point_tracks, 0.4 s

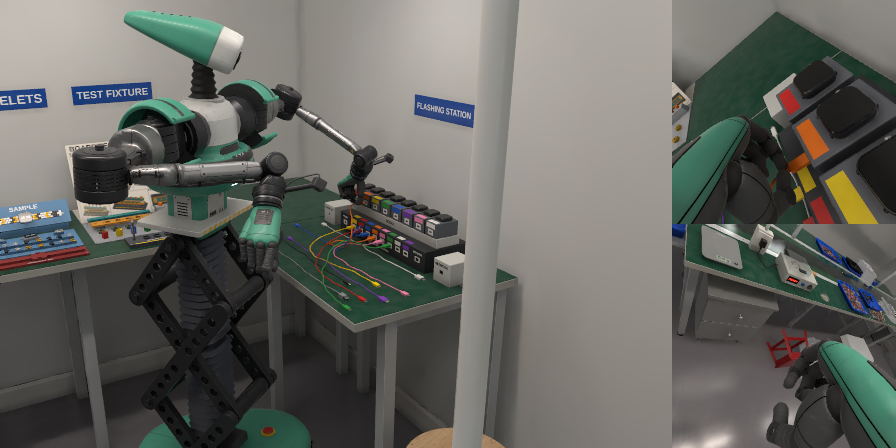R -129 104 1285, 0 95 32, -11 32 -94, 8, tips 18 30 107, 18 64 108, 6 44 74, -10 40 66, -21 39 60. L 68 -62 2207, 6 94 34, 48 27 -83, 0, tips 18 -40 106, 19 -54 108, 6 -45 63, -10 -43 56, -22 -42 51. Base. Camera 763, 0 -95 -32
0: (268.0, 218.0, 1.246)
1: (271.5, 272.6, 1.298)
2: (268.6, 278.3, 1.272)
3: (0.018, 0.030, 0.107)
4: (0.018, 0.064, 0.108)
5: (0.006, 0.044, 0.074)
6: (-0.010, 0.040, 0.066)
7: (-0.021, 0.039, 0.060)
10: (353.1, 170.8, 2.167)
11: (356.3, 205.6, 2.199)
12: (353.3, 204.1, 2.216)
13: (0.018, -0.040, 0.106)
14: (0.019, -0.054, 0.108)
15: (0.006, -0.045, 0.063)
16: (-0.010, -0.043, 0.056)
17: (-0.022, -0.042, 0.051)
base: (0.000, 0.000, 0.000)

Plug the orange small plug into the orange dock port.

0: (268.7, 217.8, 1.247)
1: (272.2, 272.5, 1.299)
2: (269.2, 278.1, 1.272)
4: (0.017, 0.063, 0.108)
10: (355.3, 170.6, 2.171)
11: (358.6, 205.3, 2.203)
12: (355.7, 203.9, 2.219)
13: (0.021, -0.062, 0.090)
14: (0.024, -0.032, 0.091)
15: (0.006, -0.044, 0.063)
16: (-0.011, -0.043, 0.056)
17: (-0.021, -0.042, 0.051)
